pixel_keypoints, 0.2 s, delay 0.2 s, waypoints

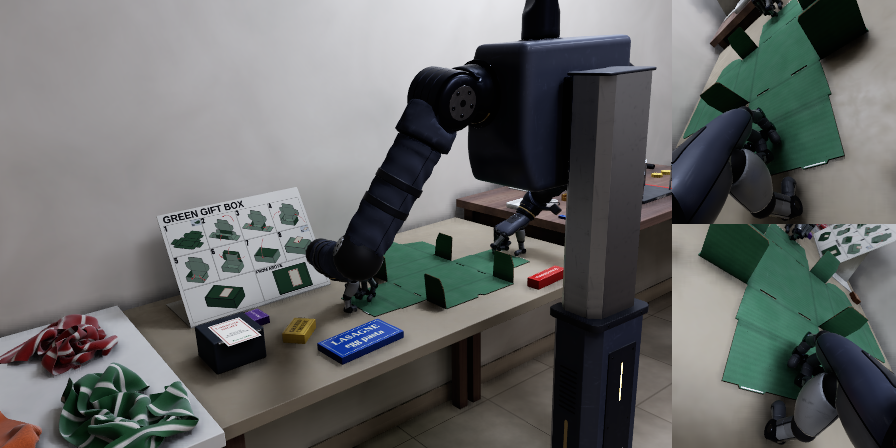R 525 103 1857, -3 96 26, -95 6 -30, 28, tips 16 17 107, 16 77 108, 6 44 74, -10 40 66, -21 39 60. L 68 217 1580, 13 93 36, -66 35 -67, 28, tips 15 -17 106, 16 -77 108, 6 -44 74, -10 -40 66, -21 -39 59. Base. Camera 658, -7 -96 -28

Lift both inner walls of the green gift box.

R669494496673550496658551495t500498501i500500499m500500500r500500500l500500500 L525559505523628504537614507t501501500i500500500m500500499r500500500l500500500 B500500501
